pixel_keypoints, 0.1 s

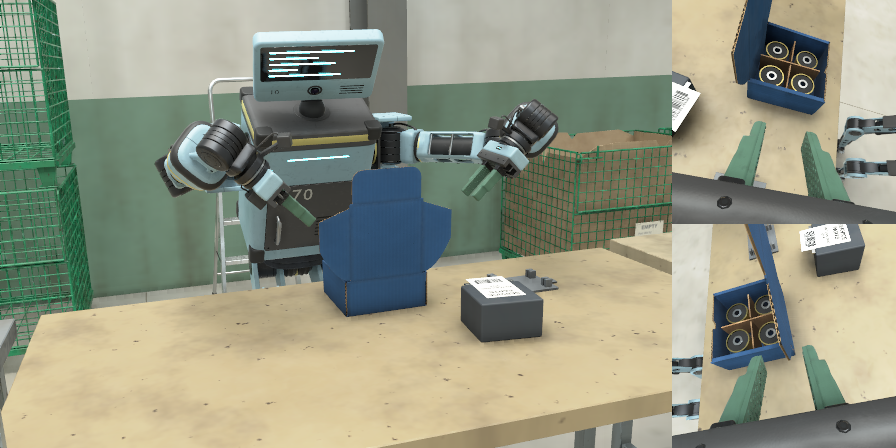R -59 -16 1254, 69 60 40, 29 27 -92, 36. L 300 -70 1436, -66 75 0, -31 -27 91, 36. Base. Camera 501, -3 -97 -24

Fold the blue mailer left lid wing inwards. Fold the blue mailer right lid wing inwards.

R422427500 L671389500 B500500500
